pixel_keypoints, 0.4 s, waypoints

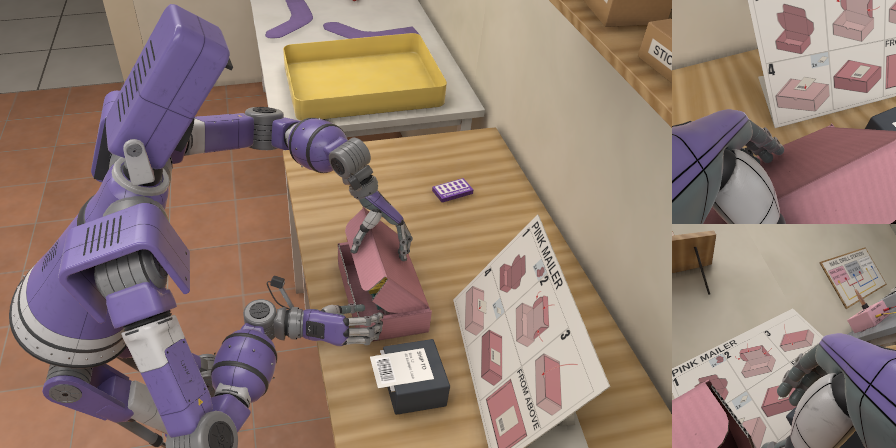R 67 186 1359, 83 -13 54, 55 26 -79, 46, tips 15 16 124, 21 77 125, 4 77 125, -12 78 122. L 97 62 1462, -19 95 25, -97 -14 -20, 96, tips 15 9 123, 21 -104 125, 4 -104 125, -13 -105 121. Base. Camera 1985, -1 -74 -68

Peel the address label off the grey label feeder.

R478669452516663464539665459t500501500i500500500m500500500r500500500 L553464502519536502563546501t500497500i500500500m499502500r499503501 B500500500
